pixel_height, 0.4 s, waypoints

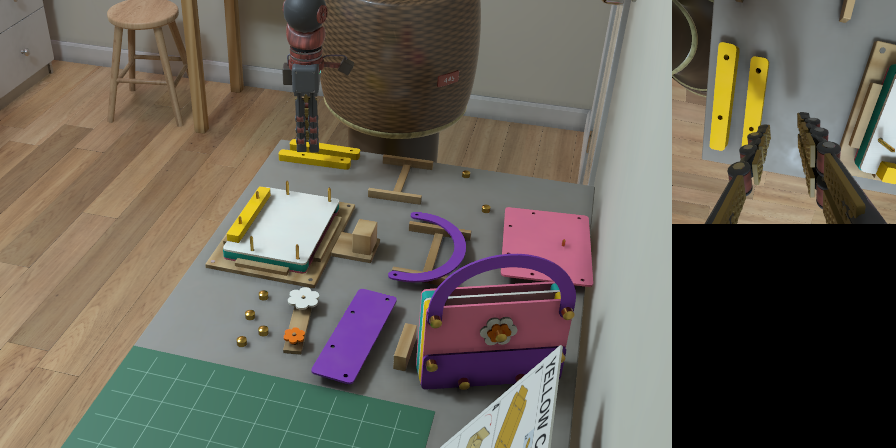R -56 885 1587, 1 100 1, -4 1 -100, 32. Base. Camera 973, 0 57 82, 100 0 0

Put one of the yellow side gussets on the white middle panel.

R318130080501523500500 B500500500
